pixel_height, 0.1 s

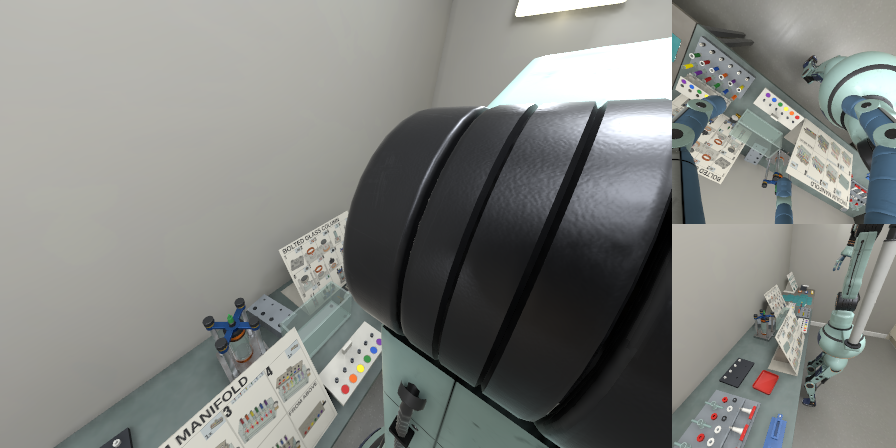R 293 283 331, -8 99 7, -52 2 -85, 125, tips 0 -70 147, 61 35 147, -61 35 147. Base. Camera 804, 0 53 85, 100 0 0

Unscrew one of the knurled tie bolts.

R471259510501483498485t500506500i491495500m509495500 B500500500
